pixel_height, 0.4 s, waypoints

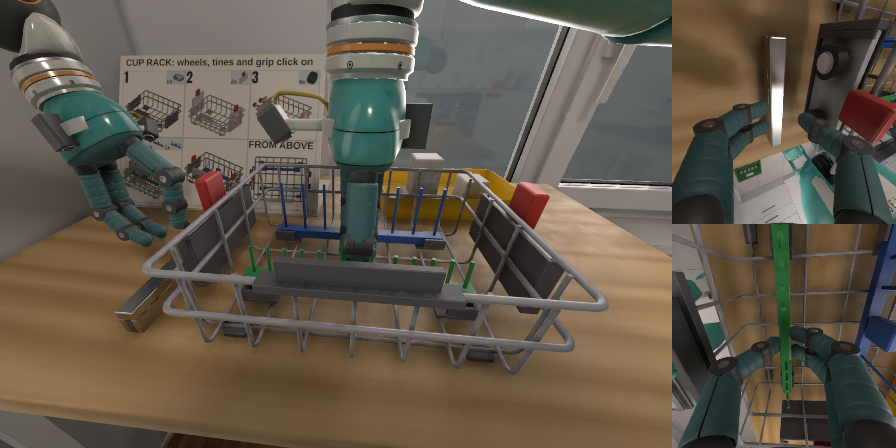R 21 148 193, -1 100 -5, 10 6 99, 5, tips 0 -10 144, 12 12 146, -12 12 147. L -212 155 258, 41 90 -18, 90 -43 -9, 31, tips 0 24 145, 12 -24 146, -12 -24 146. Base. Head -16 31. Camera 230, 0 51 86, 100 0 0

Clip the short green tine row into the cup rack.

R357254079500500500495t500529482i500471483m500469482 L161223075500501501501t500500500i500499500m500500500 B500500500
